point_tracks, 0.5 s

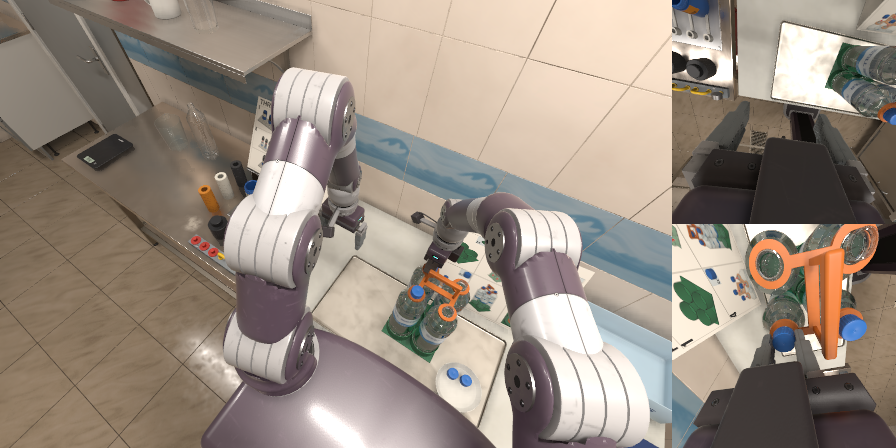R 266 112 845, 0 59 80, -58 65 -48, 31. L 17 29 825, 1 58 81, 83 45 -33, 94. Base. Camera 1062, 0 -59 -81
0: (444.4, 239.8, 0.749)
1: (435.8, 257.2, 0.857)
2: (427.7, 270.5, 0.833)
10: (342.1, 205.7, 0.728)
11: (359.7, 243.8, 0.807)
12: (324.2, 224.2, 0.844)
base: (0.000, 0.000, 0.000)

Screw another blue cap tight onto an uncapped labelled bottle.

0: (444.4, 239.7, 0.749)
1: (442.7, 261.9, 0.849)
2: (421.5, 265.3, 0.843)
10: (342.1, 205.7, 0.728)
11: (359.7, 243.8, 0.807)
12: (324.1, 224.1, 0.844)
